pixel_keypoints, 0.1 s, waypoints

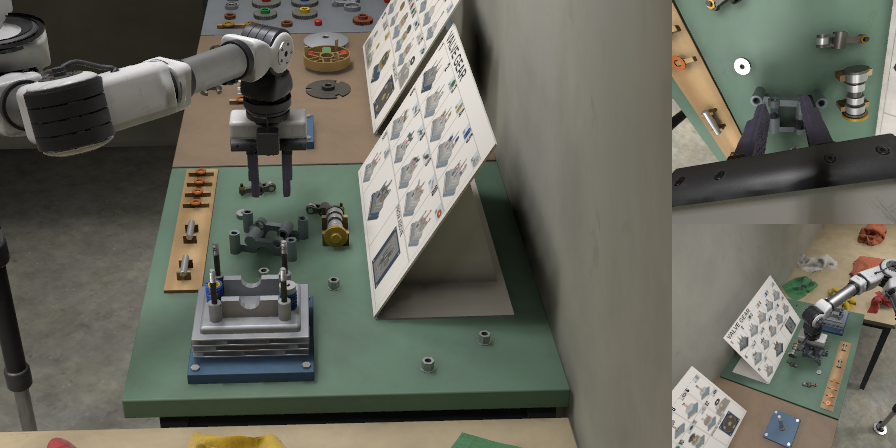R -98 -55 1683, 1 86 51, 100 -2 2, 36. Base. Camera 890, -1 -86 -51

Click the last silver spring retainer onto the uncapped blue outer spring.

R431337500416445500453444500 B466527500
